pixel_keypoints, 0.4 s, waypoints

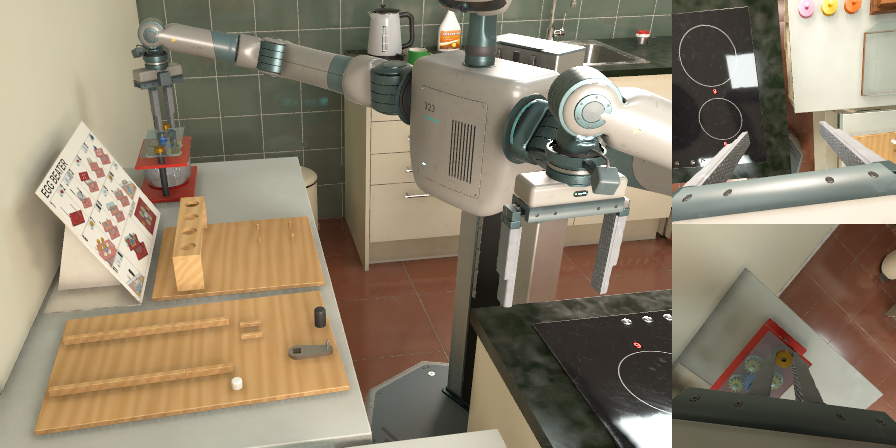R -493 -287 1863, 1 89 46, 75 -31 59, 27. L 293 87 872, 1 89 45, -98 11 -18, 128. Base. Camera 743, -1 -89 -46

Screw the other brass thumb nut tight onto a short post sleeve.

R324289499323350509336351490 L728476500664605500764585500 B500500500
